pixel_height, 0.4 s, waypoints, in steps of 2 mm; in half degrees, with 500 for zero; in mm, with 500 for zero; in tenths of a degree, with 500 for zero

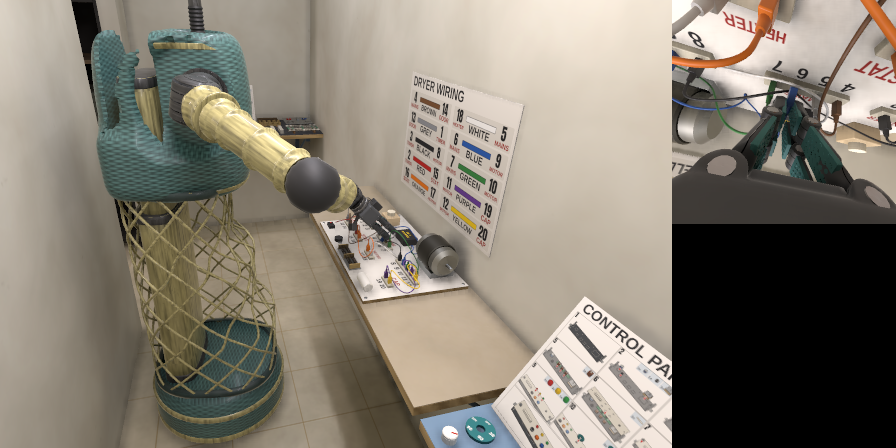R 202 669 1298, 68 71 18, -26 0 97, 7. Base. Camera 1589, 2 45 90, 100 -3 0

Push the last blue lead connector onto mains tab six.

R389232457500500500499 B500500500
